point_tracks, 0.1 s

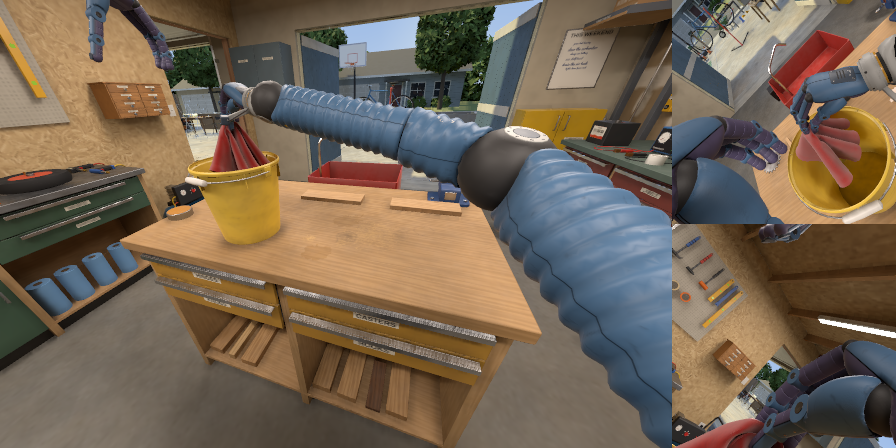R -320 -310 680, -55 24 80, -44 -90 -3, 3, tips 15 24 144, 23 42 143, 5 42 143, -10 42 138. L -415 -340 469, 4 87 49, -32 47 -82, 116, tips 15 27 139, 23 -111 142, 6 -111 142, -11 -112 137. Camera 1315, -4 -87 -49
0: (236.1, 91.0, 0.584)
1: (229.9, 123.0, 0.680)
2: (226.4, 115.9, 0.680)
3: (0.015, 0.024, 0.144)
4: (0.023, 0.042, 0.143)
5: (0.005, 0.042, 0.143)
6: (-0.010, 0.042, 0.138)
10: (103.0, -22.4, 0.411)
11: (95.0, 54.2, 0.413)
12: (165.0, 62.4, 0.525)
13: (0.015, 0.027, 0.139)
14: (0.023, -0.111, 0.142)
15: (0.006, -0.111, 0.142)
16: (-0.011, -0.112, 0.137)

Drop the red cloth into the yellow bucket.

0: (240.4, 112.6, 0.607)
1: (233.4, 140.0, 0.703)
2: (230.5, 134.2, 0.703)
3: (0.016, 0.054, 0.142)
4: (0.018, 0.025, 0.133)
5: (0.005, 0.033, 0.136)
10: (101.3, -23.4, 0.409)
11: (93.5, 53.6, 0.411)
12: (163.9, 61.8, 0.523)
